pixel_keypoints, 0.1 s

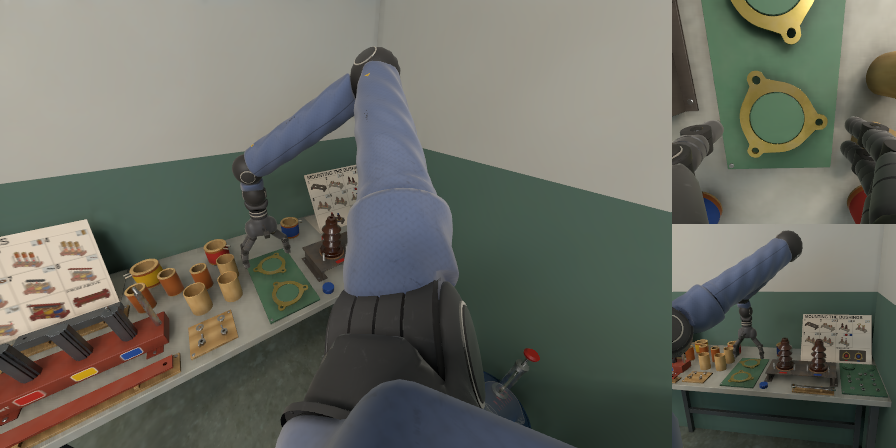R -272 123 885, 0 85 53, -89 24 -39, 138, tips 0 -81 176, 15 79 178, -15 80 178. Base. Head -68 32. Camera 641, 0 -85 -53

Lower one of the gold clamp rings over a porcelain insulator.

R427511507450540503413557510t500501500i500500500m500500500 B500500500 E501500
